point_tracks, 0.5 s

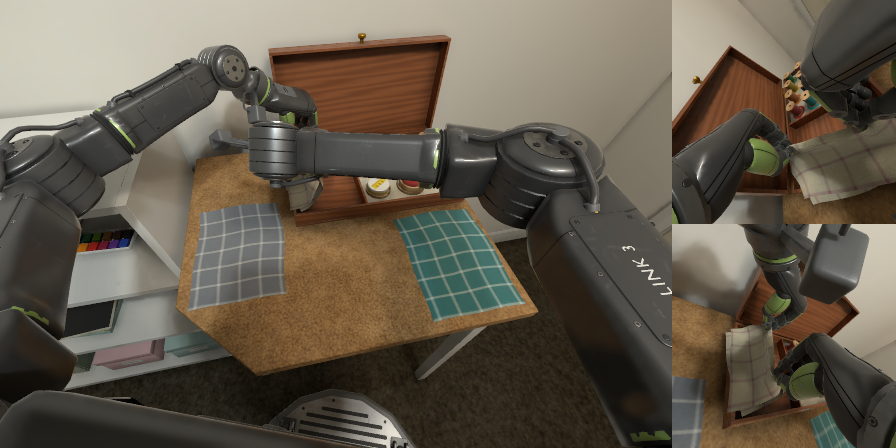R -48 -107 589, 7 41 91, 28 -88 38, 0, tips 16 43 122, 22 51 126, 3 47 125, -13 47 121, -27 49 109. L -73 -197 664, 6 46 89, -91 40 -14, 0, tips 19 -44 122, 20 -57 126, 6 -48 126, -13 -47 122, -28 -49 110. Base. Head 9 52. Camera 514, 0 -62 -79
0: (300.9, 127.9, 0.480)
1: (309.9, 174.2, 0.585)
2: (313.0, 166.1, 0.593)
3: (0.016, 0.043, 0.122)
4: (0.022, 0.051, 0.126)
5: (0.003, 0.047, 0.125)
6: (-0.013, 0.047, 0.121)
7: (-0.027, 0.049, 0.109)
10: (292.7, 91.1, 0.557)
11: (298.8, 138.0, 0.662)
12: (306.9, 134.9, 0.665)
13: (0.019, -0.044, 0.122)
14: (0.020, -0.057, 0.126)
15: (0.006, -0.048, 0.126)
16: (-0.013, -0.047, 0.122)
17: (-0.028, -0.049, 0.110)
base: (0.000, 0.000, 0.000)
head: (0.151, 0.901)

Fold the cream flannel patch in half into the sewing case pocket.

0: (320.3, 136.6, 0.501)
1: (325.7, 179.8, 0.606)
2: (328.5, 171.9, 0.613)
3: (0.019, 0.069, 0.109)
4: (0.019, 0.032, 0.116)
5: (0.005, 0.037, 0.120)
7: (-0.027, 0.050, 0.109)
10: (309.9, 99.8, 0.577)
11: (313.2, 144.0, 0.682)
12: (321.0, 140.9, 0.685)
13: (0.018, -0.064, 0.112)
14: (0.020, -0.040, 0.119)
15: (0.005, -0.039, 0.121)
16: (-0.013, -0.048, 0.122)
17: (-0.027, -0.050, 0.109)
base: (0.000, 0.000, -0.001)
